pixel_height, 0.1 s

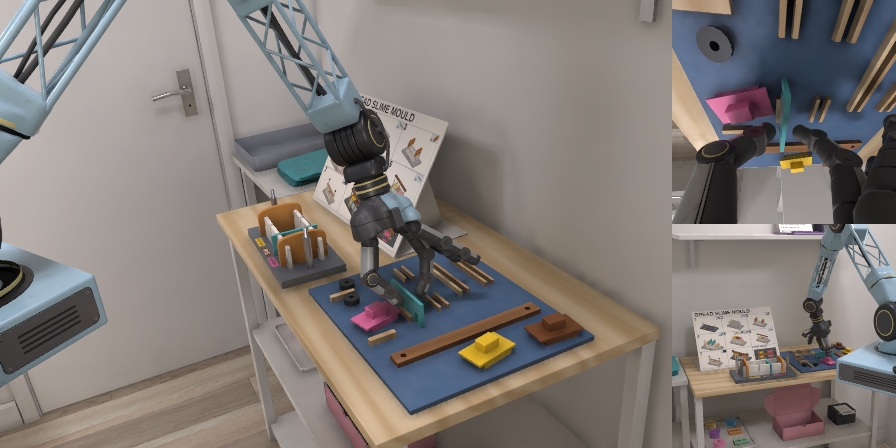R 63 570 937, 23 94 -27, 90 -10 42, 22, tips 0 -23 175, 30 124 157, 0 22 178, -30 124 157. Camera 633, -4 42 91, 99 11 0

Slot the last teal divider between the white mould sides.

R406292057500500500501t500500500i500500500m500500500r500500500
